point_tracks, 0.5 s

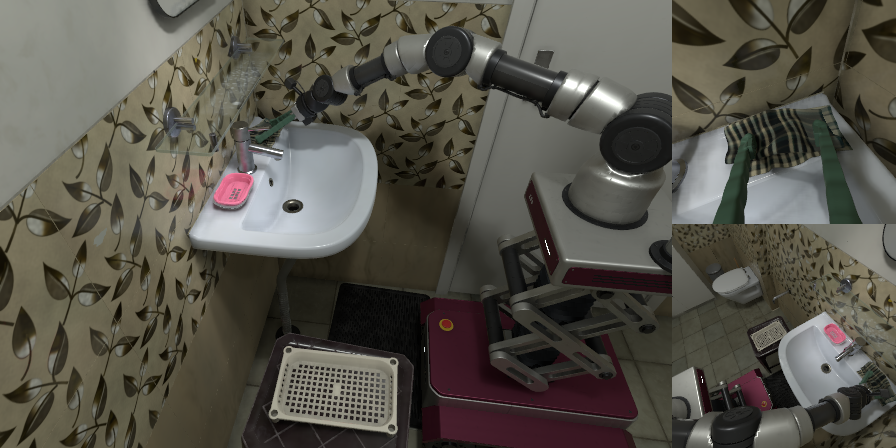R -211 -286 1270, -76 28 59, 30 -65 70, 86. Camera 1501, 0 -73 -68
0: (293.5, 112.5, 1.199)
1: (258.7, 138.5, 1.233)
2: (273.3, 121.5, 1.307)

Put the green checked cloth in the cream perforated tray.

0: (294.3, 112.4, 1.198)
1: (261.3, 136.8, 1.240)
2: (272.7, 123.4, 1.299)
